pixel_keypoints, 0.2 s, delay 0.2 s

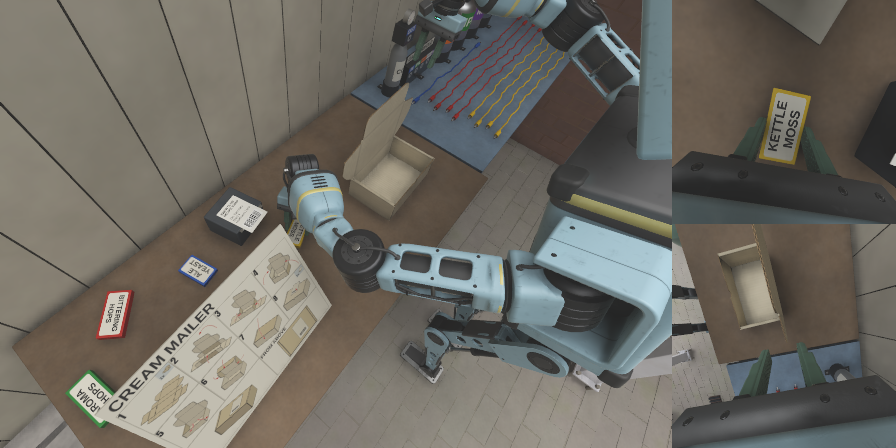R 240 -449 904, -21 61 77, -78 -57 24, 36. L -111 11 963, -13 71 70, -96 -27 10, 49. Base. Camera 858, 7 -51 -86

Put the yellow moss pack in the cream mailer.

R607181500 L463434436450480443470492440 B500500500
